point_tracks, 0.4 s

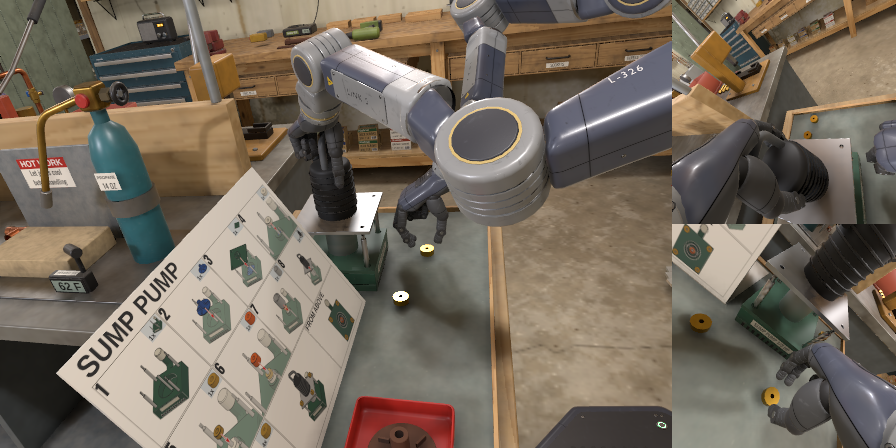R 169 26 921, 22 83 51, -95 6 31, 33, tips 15 23 125, 24 71 126, 6 71 125, -10 40 66, -21 39 60. L -9 -90 840, 16 86 49, 35 41 -84, 63, tips 15 -8 125, 25 -86 125, 6 -86 125, -10 -43 56, -22 -41 51. Base. Camera 546, -15 -86 -49
0: (415.1, 181.3, 0.860)
1: (437.7, 235.9, 0.913)
2: (409.6, 237.4, 0.929)
3: (0.015, 0.023, 0.125)
4: (0.024, 0.071, 0.126)
5: (0.006, 0.071, 0.125)
6: (-0.010, 0.040, 0.066)
7: (-0.021, 0.039, 0.060)
10: (317.7, 103.6, 0.782)
11: (338.4, 179.2, 0.805)
12: (322.1, 163.7, 0.875)
13: (0.015, -0.008, 0.125)
14: (0.025, -0.086, 0.125)
15: (0.006, -0.086, 0.125)
16: (-0.010, -0.043, 0.056)
17: (-0.022, -0.041, 0.051)
base: (0.000, 0.000, 0.000)

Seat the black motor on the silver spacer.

0: (415.5, 181.2, 0.860)
1: (438.1, 235.8, 0.912)
2: (409.8, 237.2, 0.929)
4: (0.024, 0.071, 0.125)
6: (-0.010, 0.041, 0.066)
10: (317.2, 101.3, 0.777)
11: (336.4, 175.9, 0.807)
12: (323.0, 163.2, 0.865)
13: (0.020, -0.062, 0.107)
14: (0.022, -0.056, 0.120)
15: (0.006, -0.057, 0.117)
16: (-0.010, -0.042, 0.056)
17: (-0.021, -0.041, 0.051)
